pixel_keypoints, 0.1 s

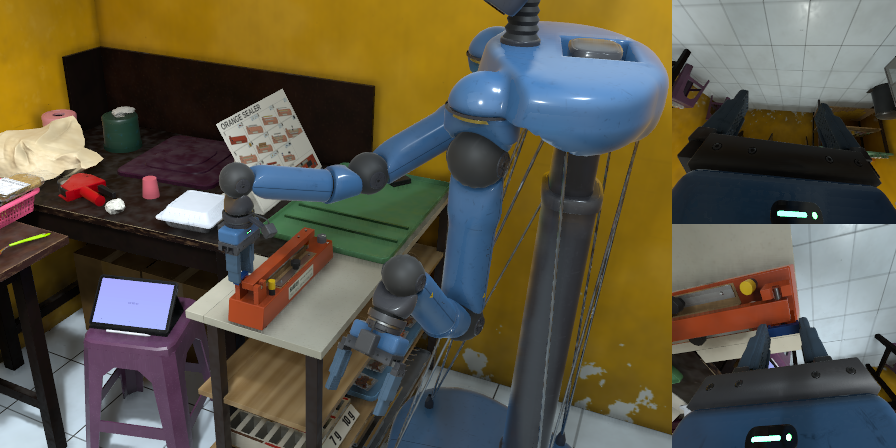R -213 107 1578, -2 89 45, -43 40 -81, 42. L 36 298 1223, -37 93 -3, 78 30 -55, 94. Base. Camera 932, 2 -89 -45

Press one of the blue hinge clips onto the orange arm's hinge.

R403504503411567500398582505 L545658500 B500500500
